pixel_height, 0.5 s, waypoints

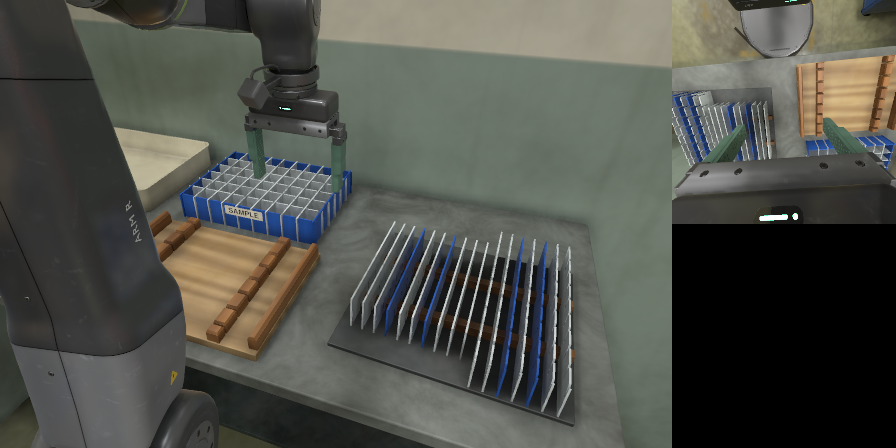R -56 307 575, 0 100 0, -94 0 34, 110. Base. Camera 630, 0 56 83, 100 0 0

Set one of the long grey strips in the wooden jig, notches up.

R374201280500500499420 B500500500
